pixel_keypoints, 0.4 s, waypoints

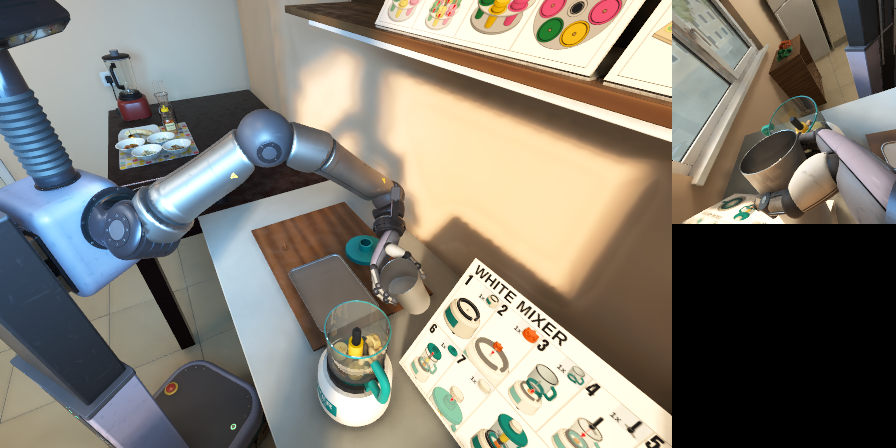R 128 113 609, 55 65 -52, -77 63 -1, 55, tips 12 6 104, 18 73 105, 4 73 105, -11 74 102. Base. Camera 726, -1 -78 -62

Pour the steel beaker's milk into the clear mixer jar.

R523526487575573479551609493t503538492i499476497m500487498r500493500 B500500500
